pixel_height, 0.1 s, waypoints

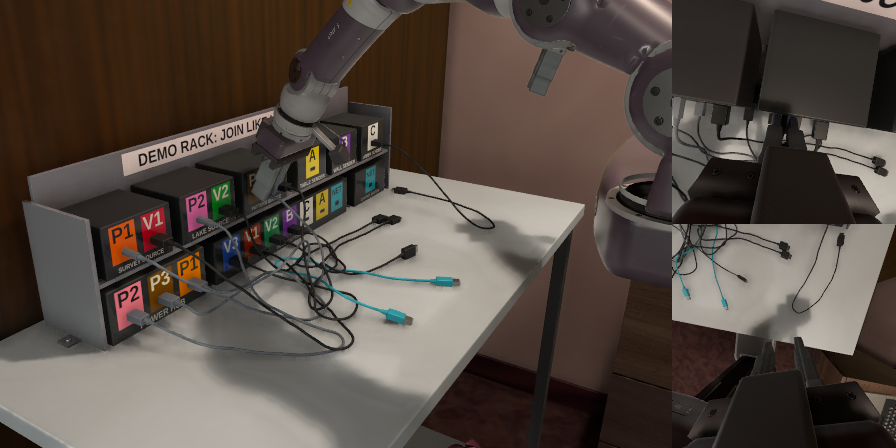R 353 198 1136, -28 96 5, 20 1 98, 29. L -116 351 1018, -39 89 25, 54 -1 84, 10. Base. Camera 490, 0 38 93, 100 -1 0

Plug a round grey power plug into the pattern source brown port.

R538084293500500500500 L264188139500500500513 B500500500
